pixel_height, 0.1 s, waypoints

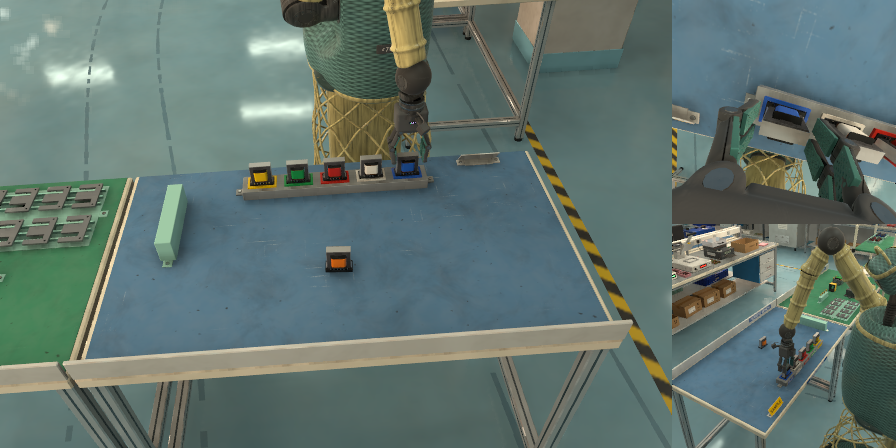R 160 929 1213, 0 100 -1, -100 0 -6, 69. Base. Camera 1027, -3 70 71, 100 4 0

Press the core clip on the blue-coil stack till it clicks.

R407146120500501501500 B500500500
